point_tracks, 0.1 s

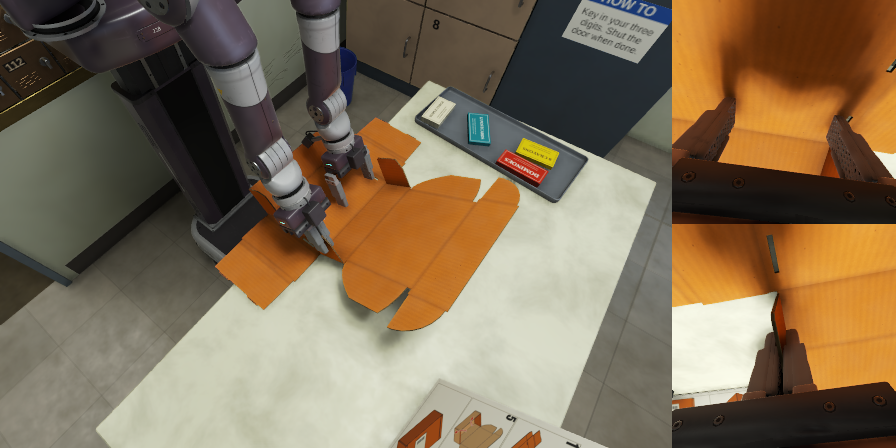R -25 41 731, 39 70 59, 62 -68 39, 8. L 47 -89 863, 30 68 67, 63 -67 39, 94. Base. Camera 1519, -1 -51 -86
0: (295.9, 199.5, 0.660)
1: (318.3, 247.5, 0.726)
2: (326.9, 238.1, 0.737)
10: (340.2, 145.7, 0.782)
11: (368.3, 172.0, 0.886)
12: (339.7, 201.5, 0.841)
base: (0.000, 0.000, 0.000)

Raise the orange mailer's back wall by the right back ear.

0: (288.8, 194.4, 0.665)
1: (310.9, 241.9, 0.733)
2: (319.1, 233.0, 0.744)
10: (340.7, 148.8, 0.792)
11: (368.7, 173.8, 0.895)
12: (341.1, 203.7, 0.851)
